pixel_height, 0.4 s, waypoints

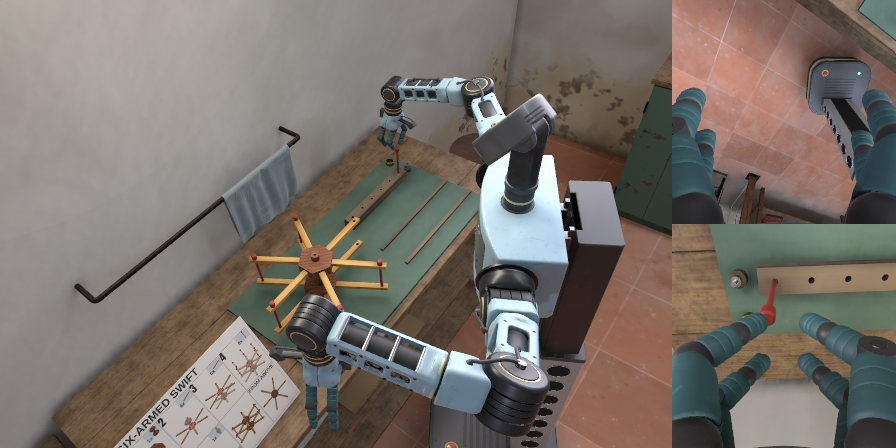R 64 1210 1503, -5 100 3, -66 -1 -76, 22, tips 19 -20 131, 19 19 131, -19 19 131, -19 -19 131. L -115 921 449, 0 100 0, 17 0 99, 112, tips 19 66 131, 19 -66 131, -19 -66 131, -19 66 131. Base. Camera 1404, -8 73 68, 99 11 0

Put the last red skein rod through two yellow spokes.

R392139189502497500499t500501500i500500500m500500500r500500500 L329387483
